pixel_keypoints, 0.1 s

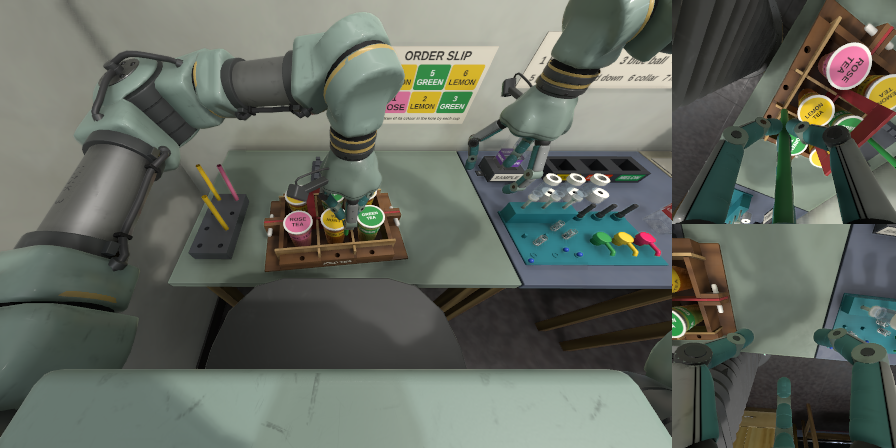R 318 -107 443, 0 59 81, 91 33 -24, 77, tips 0 -47 147, 40 23 147, -40 23 147. L 21 -15 423, 0 59 81, -90 -35 25, 7, tips 0 12 146, 10 -5 146, -10 -6 146. Base. Head 0 54. Camera 512, 0 -58 -81

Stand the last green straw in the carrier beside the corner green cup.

R703328500631407501688430498t500500500i500500500m500500500 L547436584532498565541503569t500498499i497501498m503502498 B500500500
